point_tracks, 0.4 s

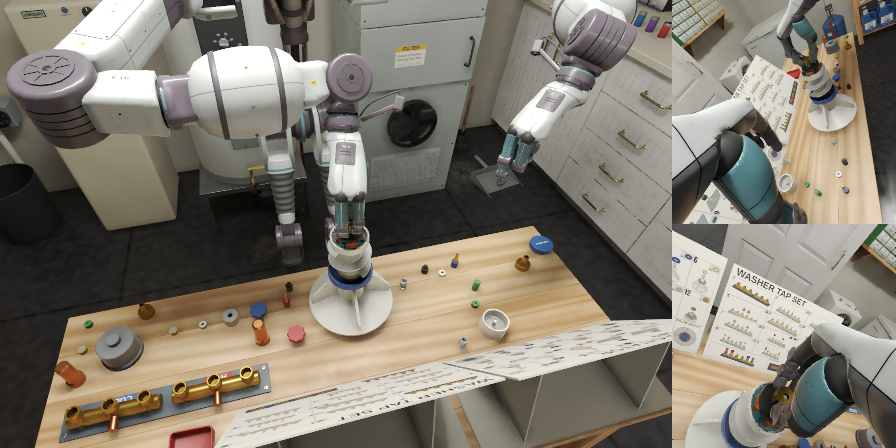R 29 -9 770, 2 69 72, -9 72 -69, 19, tips 22 38 153, 34 77 155, 8 79 154. L 367 -118 811, 2 69 72, 71 -51 48, 56, tips 21 -6 153, 21 -110 155, 9 -54 92. Camera 835, -2 -70 -72
0: (350.6, 169.2, 0.684)
1: (350.5, 211.2, 0.783)
2: (349.1, 225.6, 0.756)
3: (0.022, 0.038, 0.153)
4: (0.034, 0.077, 0.155)
5: (0.008, 0.079, 0.154)
10: (535.0, 112.4, 0.725)
11: (523.6, 157.0, 0.830)
12: (505.3, 173.5, 0.793)
13: (0.021, -0.006, 0.153)
14: (0.021, -0.110, 0.155)
15: (0.009, -0.054, 0.092)

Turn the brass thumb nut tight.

0: (351.2, 169.3, 0.683)
1: (350.3, 213.6, 0.779)
2: (349.8, 223.2, 0.761)
10: (535.3, 112.6, 0.725)
11: (523.8, 157.1, 0.830)
12: (505.6, 173.7, 0.793)
13: (0.021, -0.005, 0.153)
15: (0.009, -0.054, 0.093)
